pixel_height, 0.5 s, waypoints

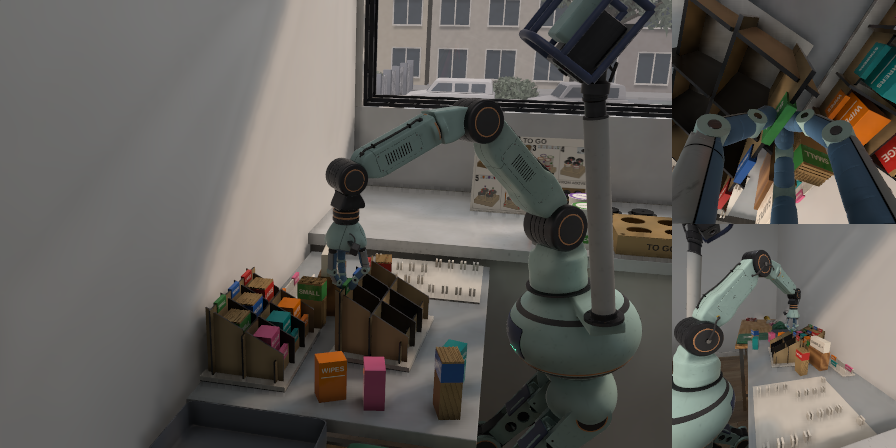R 26 583 1468, 0 100 3, -95 -1 31, 3, tips 0 -16 146, 4 4 145, -6 4 145. Base. Camera 750, 0 29 96, 100 -1 0

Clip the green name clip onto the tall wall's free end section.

R344284162500500500502t500498500i502501500m498501500
